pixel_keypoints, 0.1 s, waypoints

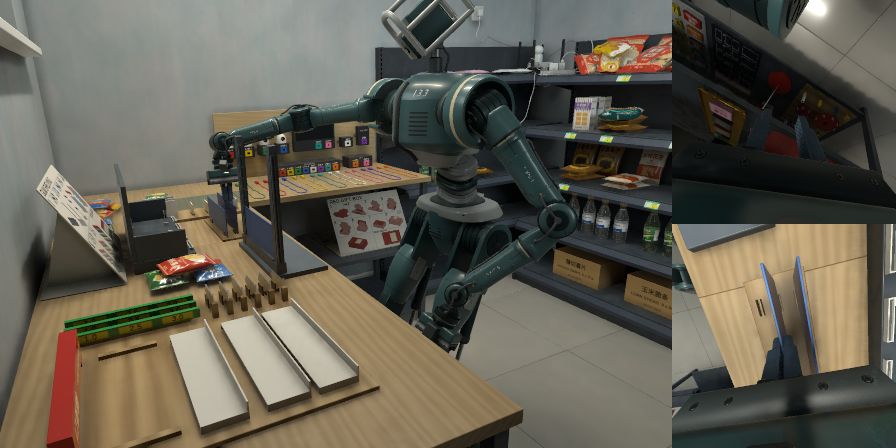R -357 -64 1605, 11 99 13, -89 15 -42, 2. L 227 366 1278, -42 89 17, 61 42 -67, 34. Base. Camera 1274, -4 -96 -28

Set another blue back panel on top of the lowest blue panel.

R388402494394456493391457495 L605646500 B500500501
